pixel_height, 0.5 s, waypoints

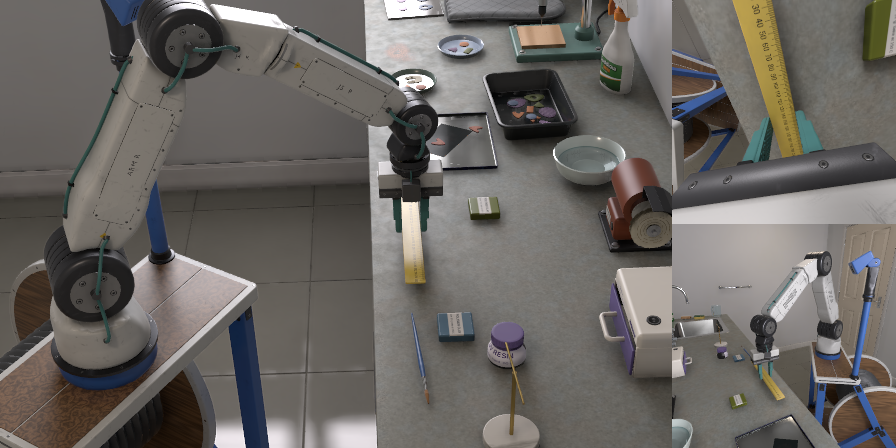R 72 1175 1635, 0 100 0, 100 0 0, 33. Camera 1209, -3 58 81, 100 5 0

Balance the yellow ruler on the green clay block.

R451197053500500500497
